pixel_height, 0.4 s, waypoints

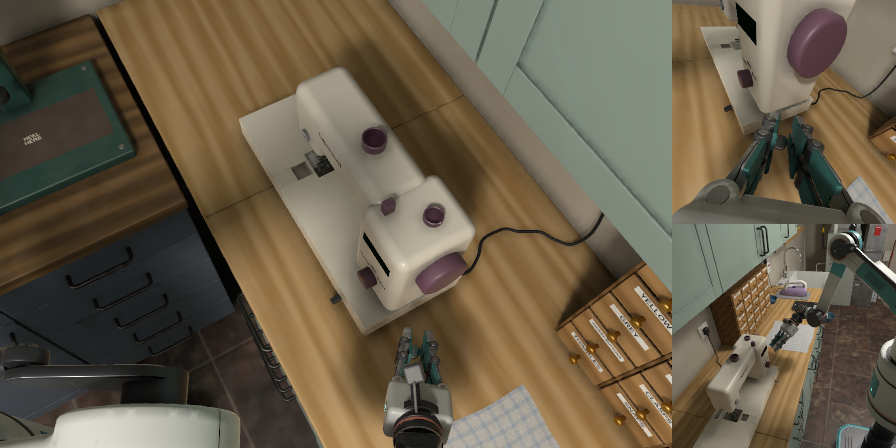R 135 886 215, 11 58 81, 99 2 -15, 19. Camera 1016, 1 90 43, 100 -1 0

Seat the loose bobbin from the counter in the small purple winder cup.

R399318257499536502481
